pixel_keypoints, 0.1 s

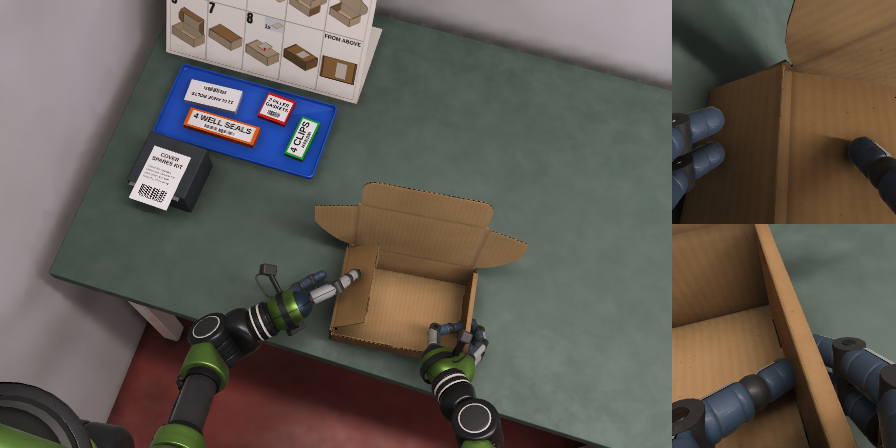R 220 183 1342, 31 -47 82, 92 36 -14, 3, tips 0 -1 140, 12 18 148, -12 21 148. L 0 96 1326, 70 -39 60, 58 -18 -80, 74, tips 0 48 145, 12 -43 146, -12 -44 147. Base. Camera 2218, 0 -35 -94

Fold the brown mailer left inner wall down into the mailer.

R609715500616648500626654500t500507496i500491497m500489496 L465632496527584512490587500t500498500i500503500m500503500 B500500500
